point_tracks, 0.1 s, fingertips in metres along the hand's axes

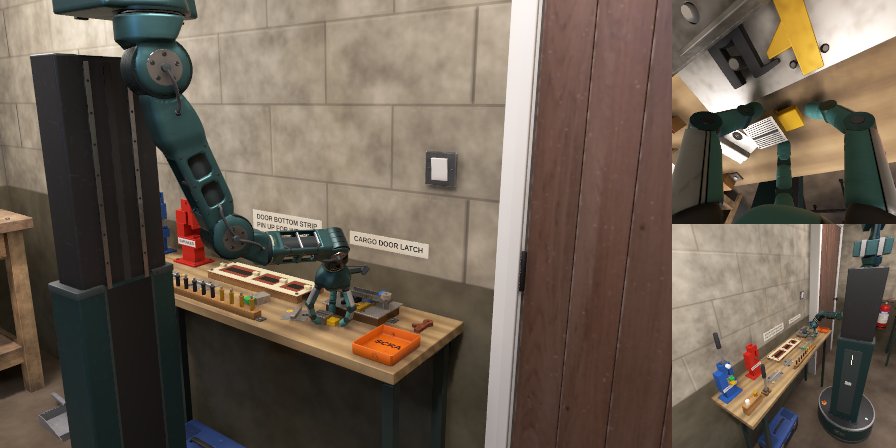R -13 238 1417, -5 93 35, -8 35 -93, 57, tips 0 -37 152, 32 18 152, -32 18 152. Base. Camera 577, -1 -97 -23
0: (332.2, 273.4, 1.374)
1: (331.2, 307.9, 1.452)
2: (328.4, 322.9, 1.381)
3 thumb: (0.000, -0.037, 0.152)
4 index: (0.032, 0.018, 0.152)
5 middle: (-0.032, 0.018, 0.152)
base: (0.000, 0.000, 0.000)

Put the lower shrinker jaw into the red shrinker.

0: (332.1, 274.0, 1.374)
1: (331.1, 308.5, 1.453)
2: (328.4, 323.6, 1.381)
4 index: (0.033, 0.018, 0.153)
5 middle: (-0.031, 0.018, 0.152)
